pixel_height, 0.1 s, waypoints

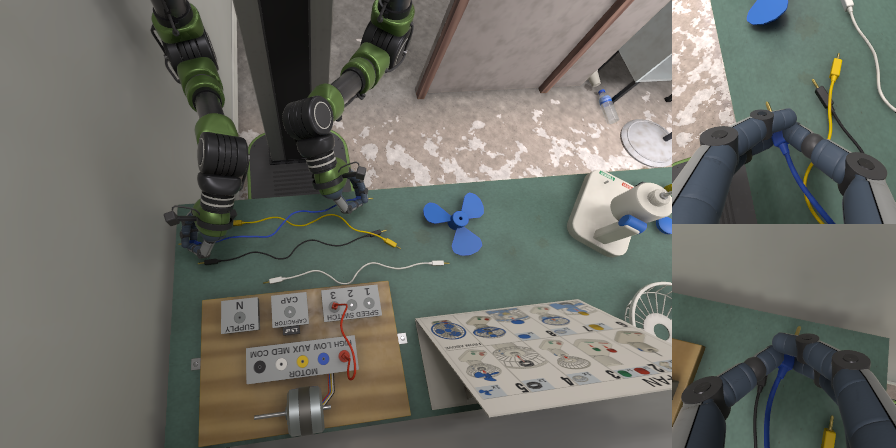R -273 685 195, -58 78 -22, -40 -4 91, 0, tips 0 -9 144, 12 0 144, -12 13 147. L 100 691 313, 62 78 -7, -24 11 -96, 0, tips 0 8 143, 12 1 144, -12 -15 147. Base. Camera 776, 6 94 34, 100 -6 0

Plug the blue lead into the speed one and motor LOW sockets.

R191247100491518485500t500505498i500498499m500488495 L362200094489486514500t500494498i500503498m500508497 B499500500
